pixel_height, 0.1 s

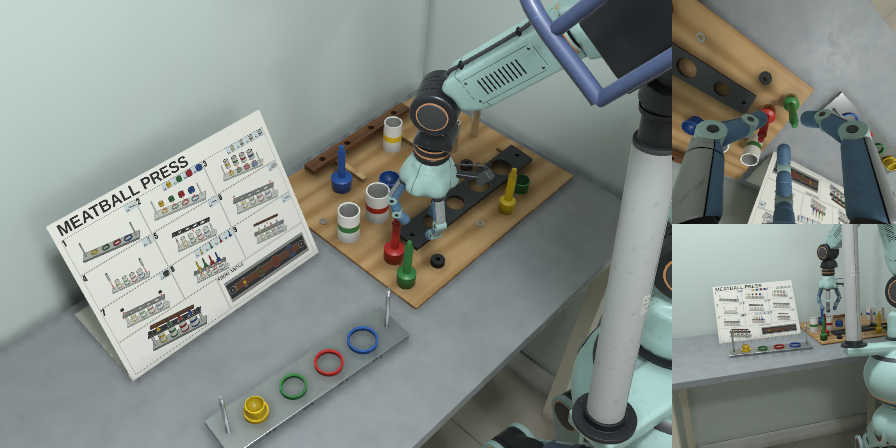R 146 966 925, -1 100 0, -65 -1 -76, 45, tips 0 -30 147, 26 15 146, -26 15 147. Base. Camera 1128, 0 73 69, 100 0 0

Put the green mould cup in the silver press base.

R442201166501491499501i500500500m500500500
